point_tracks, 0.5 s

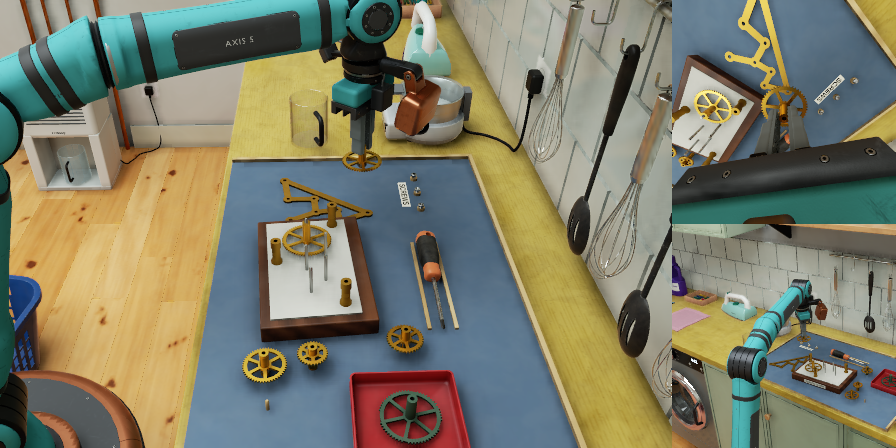R 43 -133 1064, -1 79 61, 58 -49 65, 12. Camera 694, 1 -80 -61
0: (363.2, 75.2, 0.991)
1: (355.4, 146.8, 1.053)
2: (366.3, 138.9, 1.074)

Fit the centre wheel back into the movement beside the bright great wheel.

0: (334.7, 112.6, 0.893)
1: (328.2, 188.7, 0.956)
2: (339.6, 179.9, 0.975)
